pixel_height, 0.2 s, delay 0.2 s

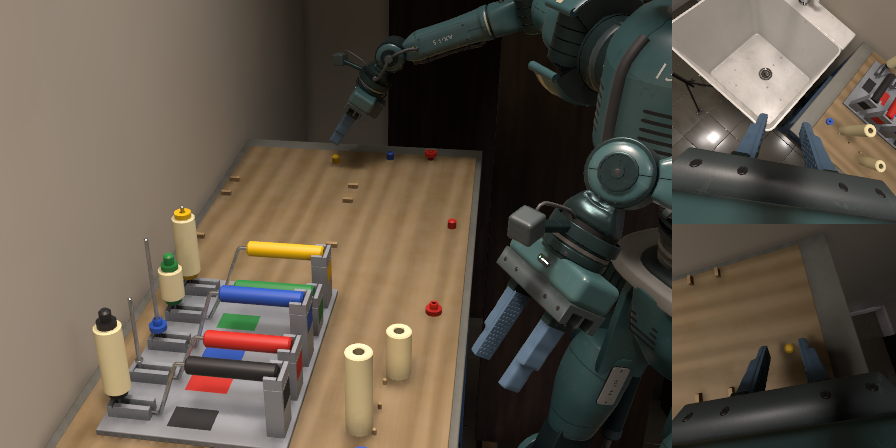R -9 730 1746, -53 85 10, 18 0 98, 39. L 145 524 690, -51 84 -19, -34 1 94, 44. Base. Camera 807, -1 48 88, 100 2 0

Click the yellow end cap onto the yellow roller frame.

R339133075500499500500 L499360283 B500500500
